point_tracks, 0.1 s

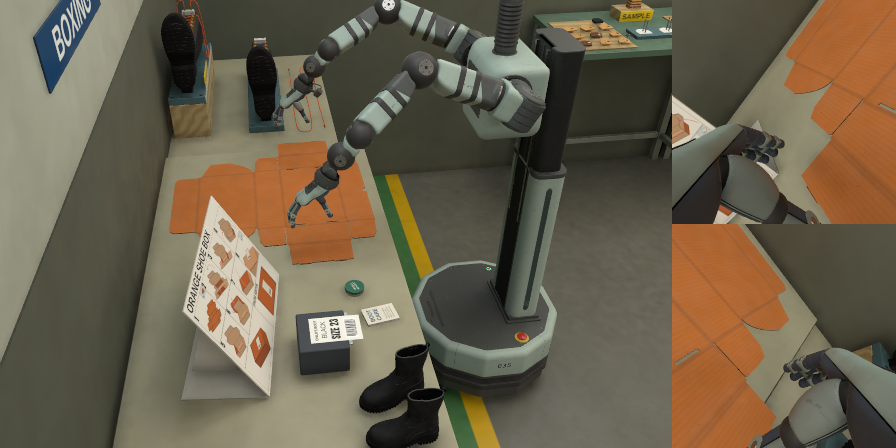R -144 -335 2160, 11 80 58, -99 16 -4, 81, tips 13 -10 103, 18 89 104, 3 90 105, -11 90 102. L -65 -17 1721, 11 80 59, 99 -17 4, 81, tips 13 10 103, 18 -89 104, 3 -89 105, -11 -90 102. Base. Camera 1890, -1 -81 -58
0: (285.9, 88.1, 2.089)
1: (306.4, 119.4, 2.161)
2: (276.3, 123.9, 2.158)
3: (0.013, -0.010, 0.103)
4: (0.018, 0.089, 0.104)
5: (0.003, 0.090, 0.105)
6: (-0.011, 0.090, 0.102)
10: (304.0, 178.0, 1.650)
11: (329.1, 213.2, 1.723)
12: (291.4, 219.5, 1.719)
13: (0.013, 0.010, 0.103)
14: (0.018, -0.089, 0.104)
15: (0.003, -0.089, 0.105)
16: (-0.011, -0.090, 0.102)
base: (0.000, 0.000, 0.000)

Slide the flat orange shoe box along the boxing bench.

0: (282.0, 97.7, 2.135)
1: (302.4, 127.8, 2.207)
2: (273.0, 132.5, 2.204)
10: (296.1, 190.8, 1.676)
11: (321.4, 225.0, 1.748)
12: (284.3, 231.5, 1.744)
